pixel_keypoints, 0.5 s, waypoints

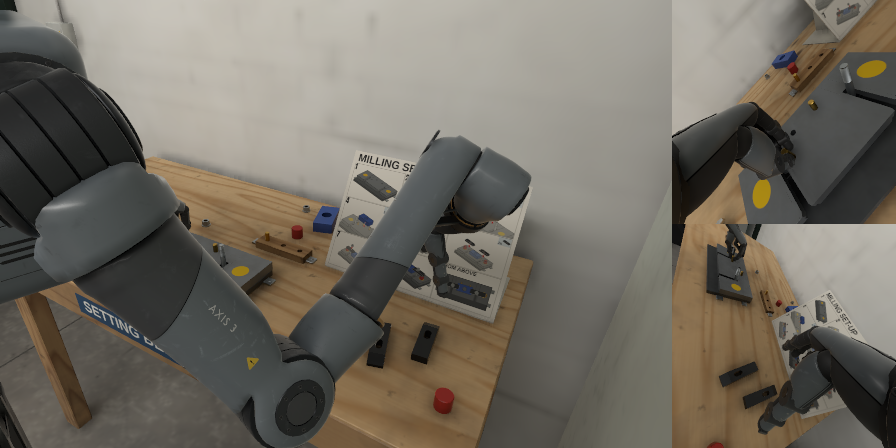R 147 74 726, -1 87 49, -32 -47 82, 96, tips 17 -13 122, 29 106 123, 6 107 125, -18 107 121. L -397 35 1087, -2 87 50, -71 34 -62, 3, tips 17 -35 123, 24 -56 125, 6 -53 124, -14 -43 56. Base. Camera 637, 2 -87 -49

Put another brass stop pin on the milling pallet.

R595469500t500500500r500500500 L334461505339526507344523502t501492498i499506498m500504498r500500500 B500500500
